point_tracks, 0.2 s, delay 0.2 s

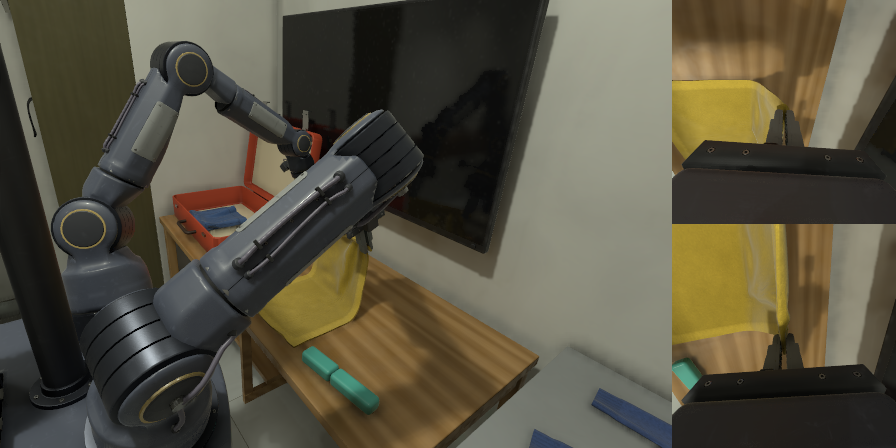R 73 55 899, 20 77 60, 76 -51 40, 6. L -48 -25 1054, 26 81 52, 76 -51 40, 4. Base. Camera 581, 6 -92 -39
0: (356.9, 206.1, 0.827)
1: (361.0, 248.3, 0.894)
2: (368.8, 242.6, 0.905)
10: (305.6, 177.5, 0.991)
11: (321.5, 212.1, 1.059)
12: (315.0, 216.3, 1.049)
base: (0.000, 0.000, 0.000)

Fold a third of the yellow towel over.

0: (366.7, 218.3, 0.859)
1: (370.3, 258.0, 0.927)
2: (377.9, 252.1, 0.938)
10: (315.5, 188.3, 1.024)
11: (331.1, 220.7, 1.093)
12: (324.2, 225.3, 1.083)
